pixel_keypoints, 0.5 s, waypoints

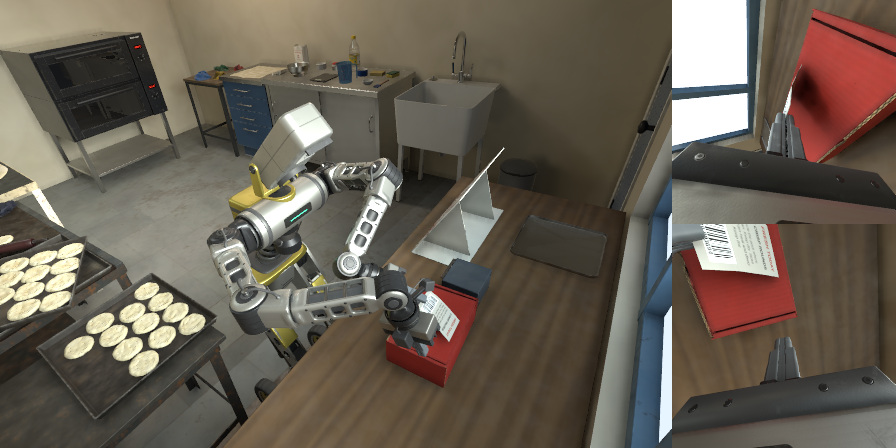R 191 279 818, 41 73 55, 77 5 -64, 0. L 215 190 933, 91 41 9, -34 57 75, 0. Base. Camera 865, -9 -81 -57

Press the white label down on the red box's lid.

R596607592603651587614654584 L536595532576624528578621535 B500500500
